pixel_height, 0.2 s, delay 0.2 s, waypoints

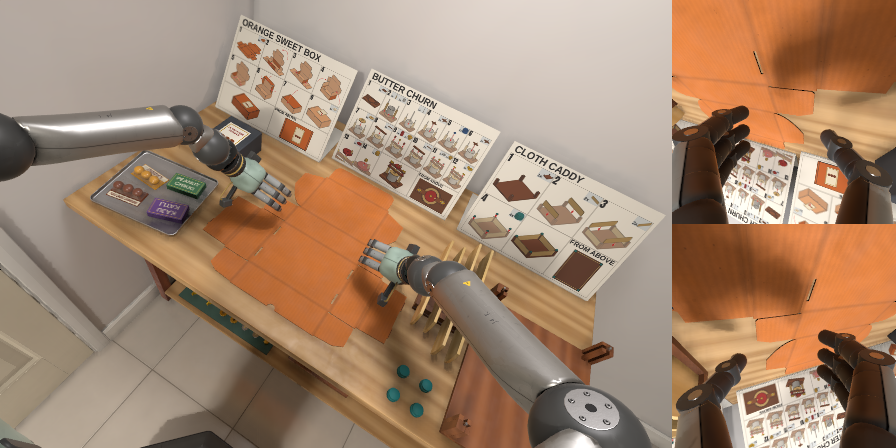R 268 750 461, -7 81 58, -91 -29 29, 82, tips 0 -53 145, 23 47 147, 0 47 147, -23 47 147. L -37 746 639, 55 81 23, -70 29 65, 82, tips 0 52 145, 23 -48 147, 0 -48 147, -23 -48 147. Base. Camera 828, 15 79 59, 98 -19 0

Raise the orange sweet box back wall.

R379267044499501500491t500507500i500497500m500497500r500497500 L268199049500500500490t500494500i500504500m500505500r500505500 B500500500
